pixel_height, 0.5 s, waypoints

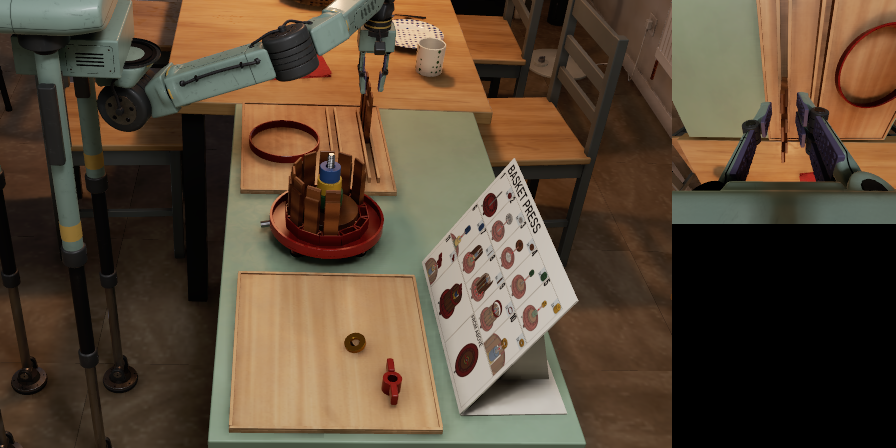R 155 1017 1972, 0 100 0, -100 0 -6, 31. Base. Camera 1187, 4 59 81, 100 -7 0

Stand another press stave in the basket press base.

R369101118500500500500
